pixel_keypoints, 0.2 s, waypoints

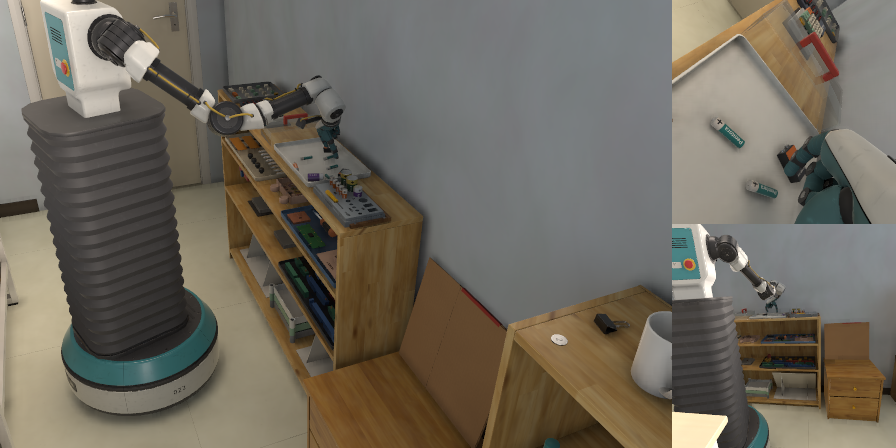R -18 -246 2023, 25 78 58, -37 -48 80, 52, tips 15 -1 124, 15 88 122, 6 44 74, -10 40 66, -22 39 59. Base. Camera 1723, 3 -86 -50

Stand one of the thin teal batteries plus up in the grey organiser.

R485339503493393502492383498t500511490i501489485m500500499r500500500l500500500 B500500500
